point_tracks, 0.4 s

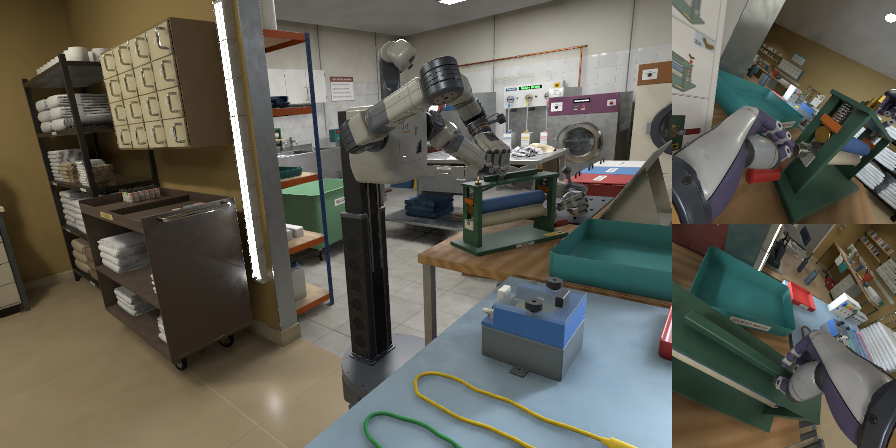R 505 -151 1260, 8 96 25, 33 21 -92, 1, tips 15 35 123, 16 59 125, 6 44 70, -10 40 62, -21 40 56. L 763 -61 1375, -89 36 -29, -31 2 95, 0, tips 16 -45 124, 24 -52 125, 8 -50 125, -10 -41 64, -21 -39 58. Base. Camera 444, -8 -96 -26
0: (497.2, 135.5, 1.230)
1: (494.2, 174.3, 1.270)
2: (499.0, 175.0, 1.250)
3: (0.015, 0.035, 0.123)
4: (0.016, 0.059, 0.125)
5: (0.006, 0.044, 0.070)
6: (-0.010, 0.040, 0.062)
7: (-0.021, 0.040, 0.056)
10: (583.6, 193.2, 1.410)
11: (556.3, 205.4, 1.385)
12: (561.2, 205.1, 1.366)
13: (0.016, -0.045, 0.124)
14: (0.024, -0.052, 0.125)
15: (0.008, -0.050, 0.125)
16: (-0.010, -0.041, 0.064)
17: (-0.021, -0.039, 0.058)
base: (0.000, 0.000, 0.000)

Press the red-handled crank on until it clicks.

0: (497.8, 136.2, 1.230)
1: (494.7, 175.0, 1.270)
2: (499.2, 175.7, 1.251)
3: (0.023, 0.080, 0.094)
4: (0.028, 0.010, 0.090)
5: (0.006, 0.044, 0.065)
6: (-0.010, 0.041, 0.057)
7: (-0.021, 0.041, 0.053)
10: (580.7, 194.1, 1.407)
11: (553.3, 206.4, 1.381)
12: (558.1, 206.1, 1.362)
13: (0.016, -0.047, 0.123)
14: (0.024, -0.053, 0.125)
15: (0.006, -0.050, 0.125)
16: (-0.010, -0.040, 0.060)
17: (-0.020, -0.039, 0.055)
